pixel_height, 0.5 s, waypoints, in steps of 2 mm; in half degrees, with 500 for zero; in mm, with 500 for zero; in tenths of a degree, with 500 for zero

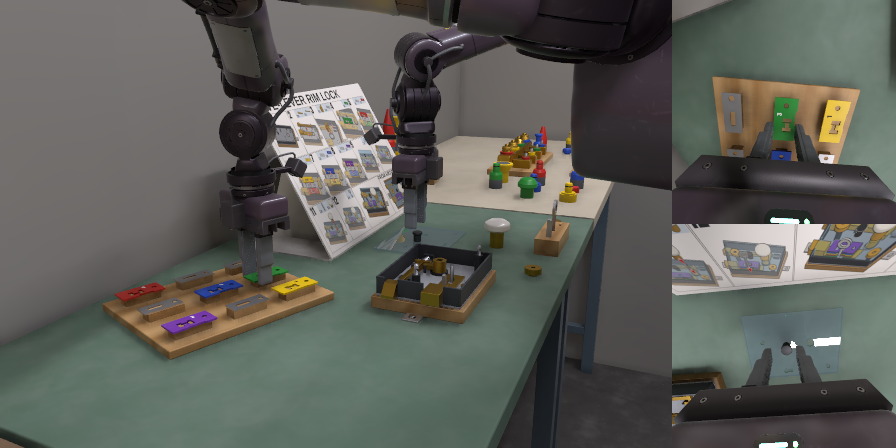R 136 311 1093, 0 100 0, 46 0 89, 34. L -124 326 874, 0 100 0, 66 0 -75, 29. Base. Camera 1208, -1 28 96, 100 2 0

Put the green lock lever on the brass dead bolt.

R414218449 L280248460500494500471 B500500500
